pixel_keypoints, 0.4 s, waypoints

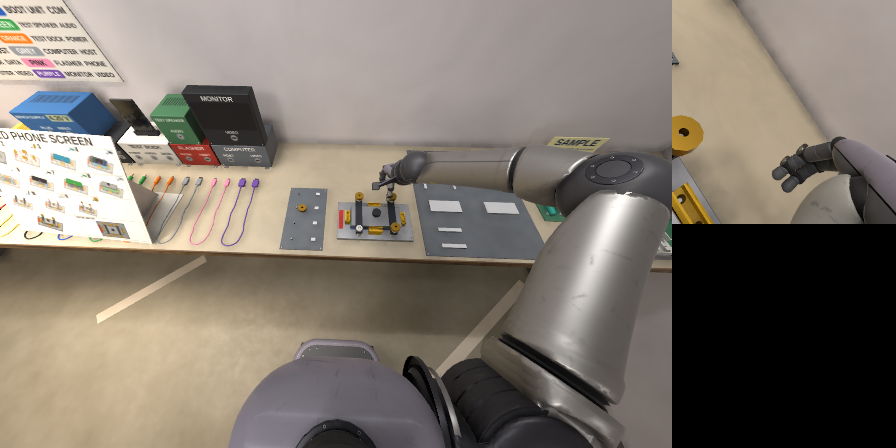R 155 -112 697, 0 53 85, -11 -84 53, 54, tips 15 -1 104, 20 66 105, 5 66 105, -8 34 55. Base. Head 2 58. Camera 597, 0 -53 -85

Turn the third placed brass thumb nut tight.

R564396508556452514552431501t501517500i500500500m500500500r500500500
